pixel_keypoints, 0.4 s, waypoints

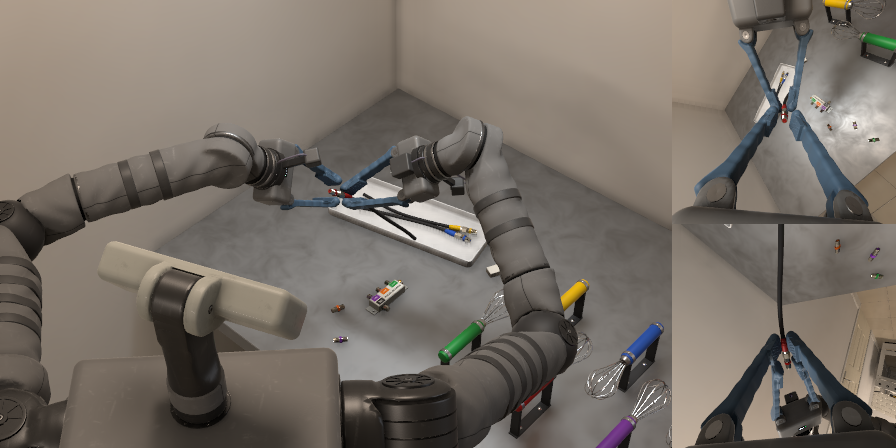R 27 -48 1906, -77 29 56, 12 94 -33, 9. L -11 -56 1873, 62 19 76, -10 98 -15, 20. Camera 1515, -4 -73 -68

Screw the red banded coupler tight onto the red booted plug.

R571423500513449499516464501 L447426500492458501494440499
